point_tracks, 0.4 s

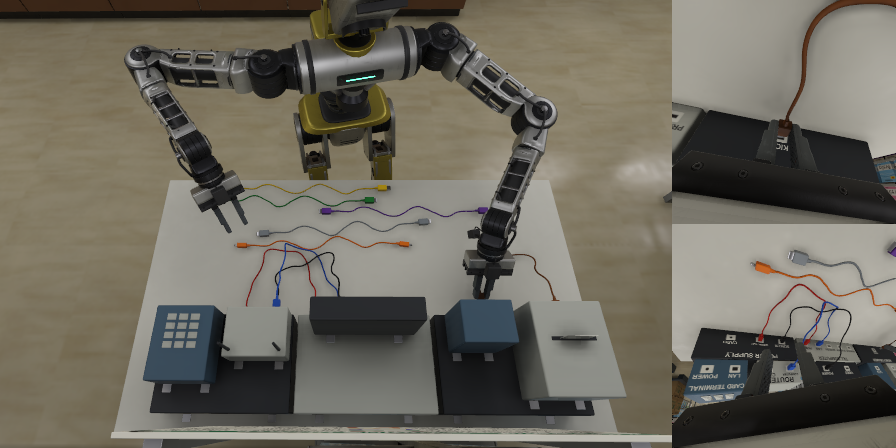R -249 -1 985, 31 81 50, 85 -47 23, 33. L 380 181 1038, 0 88 48, 100 1 -2, 17. Base. Camera 1864, -1 -44 -90
0: (212.0, 181.1, 0.924)
1: (224.9, 227.7, 0.979)
2: (244.2, 217.6, 0.991)
10: (489.1, 253.8, 0.980)
11: (487.4, 292.4, 1.037)
12: (473.2, 292.1, 1.038)
base: (0.000, 0.000, 0.000)

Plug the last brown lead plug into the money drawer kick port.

0: (212.0, 181.1, 0.924)
1: (225.0, 227.6, 0.979)
2: (244.3, 217.5, 0.991)
10: (488.6, 262.2, 0.983)
11: (484.1, 300.2, 1.040)
12: (476.5, 300.2, 1.040)
